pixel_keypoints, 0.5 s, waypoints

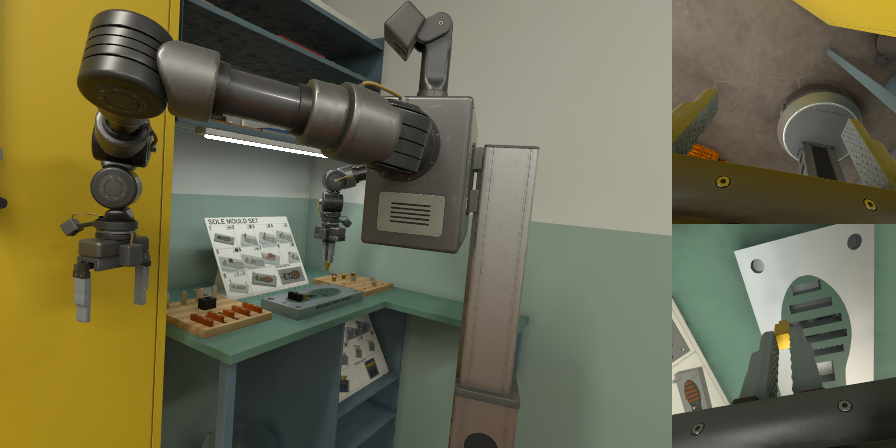R -30 129 1564, -8 99 9, 81 12 -58, 12. L -392 144 753, -8 99 9, 33 -6 94, 110. Base. Camera 409, 8 -99 -9

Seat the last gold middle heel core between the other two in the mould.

R472514405467567403472569407 L281520500 B500500500
